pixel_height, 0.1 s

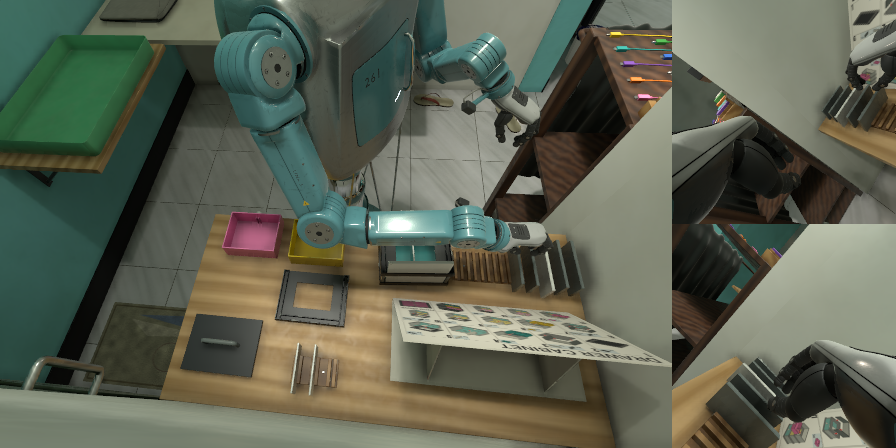R 385 745 330, 37 93 -1, 93 -37 1, 16, tips 15 31 124, 22 62 125, 4 62 125. L 374 650 571, 10 99 1, -93 9 36, 16, tips 15 -31 124, 21 -62 125, 4 -62 125. Base. Camera 878, -5 88 48, 100 6 0

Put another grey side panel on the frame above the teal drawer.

R524252110501511497500t500500500i500500500m500500500 L509138227500500500501t500500500i500500499m500500500 B500500500
